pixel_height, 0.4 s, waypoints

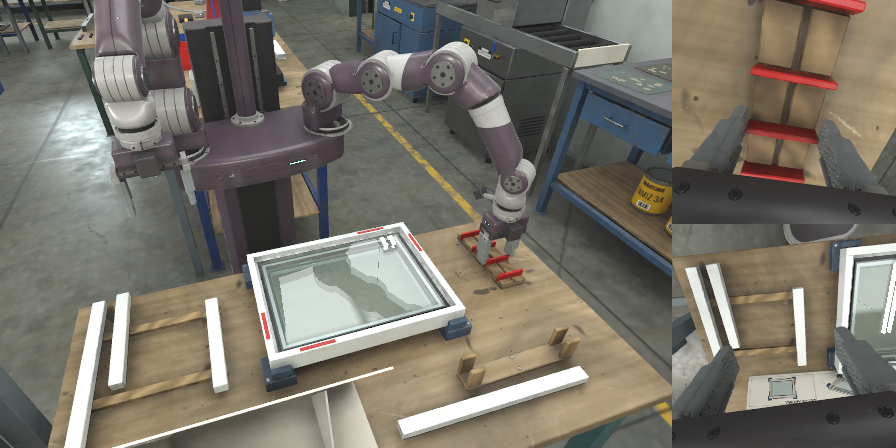R -323 431 627, 0 100 0, 92 0 39, 94. L 389 704 781, 1 100 -1, 95 0 30, 69. Base. Camera 741, -1 61 79, 100 1 0

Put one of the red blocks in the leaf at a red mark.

R161201310500500500500 L496249051500500500490 B500500500
